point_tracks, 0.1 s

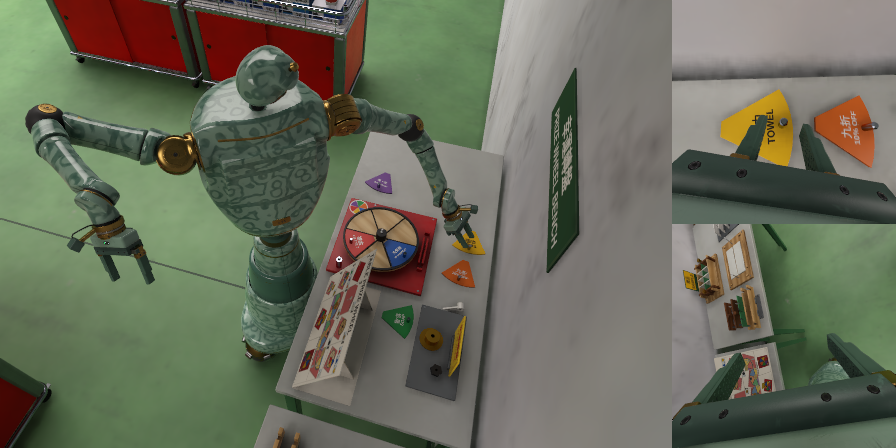R -498 129 1124, 19 90 40, -90 0 44, 110. L 502 61 1758, 53 75 40, -56 66 -49, 44. Base. Camera 1501, 2 -59 -81
0: (111.5, 232.0, 1.077)
1: (149.6, 277.4, 1.096)
2: (112.2, 274.5, 1.153)
10: (453.4, 215.4, 1.710)
11: (463.1, 244.9, 1.743)
12: (470.2, 233.4, 1.774)
base: (0.000, 0.000, 0.000)

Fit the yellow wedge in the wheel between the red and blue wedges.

0: (111.4, 232.0, 1.077)
1: (149.5, 277.4, 1.096)
2: (112.1, 274.5, 1.153)
10: (455.2, 219.2, 1.720)
11: (464.9, 248.5, 1.752)
12: (472.0, 237.0, 1.784)
